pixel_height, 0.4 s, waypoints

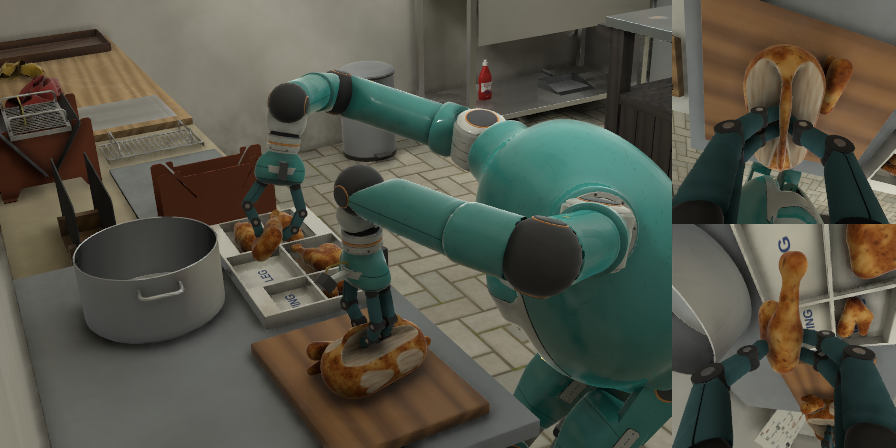R -156 666 1426, -19 95 -25, 96 23 14, 30, tips 0 -25 144, 12 23 145, -12 21 145. L 5 697 1106, 0 100 -1, -62 1 79, 0, tips 0 6 144, 12 -7 146, -12 -9 146. Base. Camera 804, -3 42 91, 100 6 0

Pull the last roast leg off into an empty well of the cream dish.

R258231115518478524485t500529487i500478492m500479492 L366333107500500500500t500474483i500522488m500522489 B500500500
